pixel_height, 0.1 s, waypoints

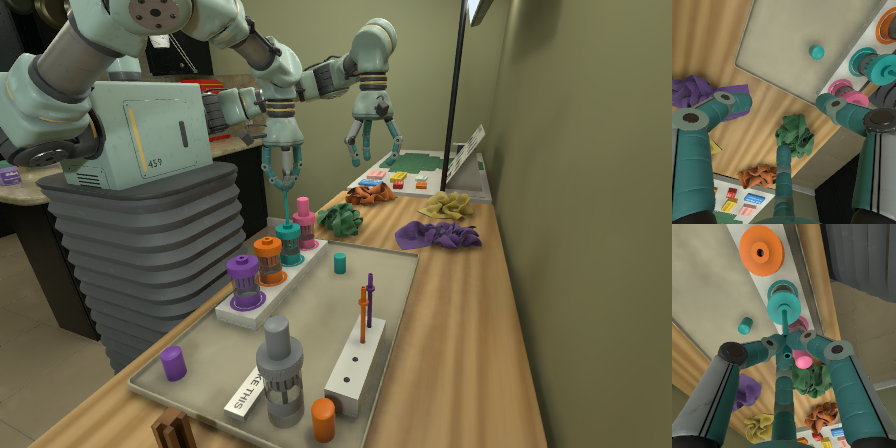R -121 193 700, -3 100 3, -30 -3 95, 2, tips 0 -7 146, 10 6 146, -8 5 146. L 81 147 742, 0 100 0, -80 0 -60, 72, tips 0 44 146, 39 -22 146, -38 -22 146. Base. Camera 431, -1 39 92, 100 2 0

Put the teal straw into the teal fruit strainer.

R286207178497500498498t501510495i484491490m517495490 L370158284t500500500i501499500m500500500 B500500500
